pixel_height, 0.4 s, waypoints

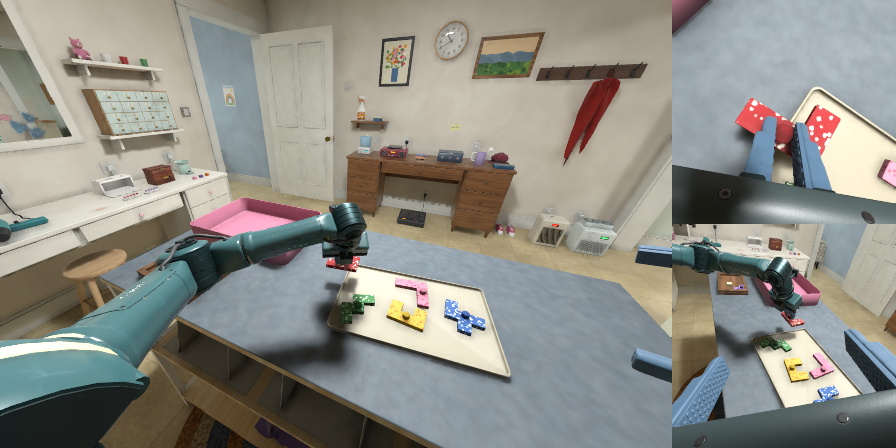R 295 164 145, -65 28 71, 61 -38 70, 110. L 17 393 508, -4 86 51, 100 0 8, 16. Base. Camera 488, 0 48 88, 100 0 0

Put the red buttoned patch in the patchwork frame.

R656303324 L286261092499507501493 B500500500
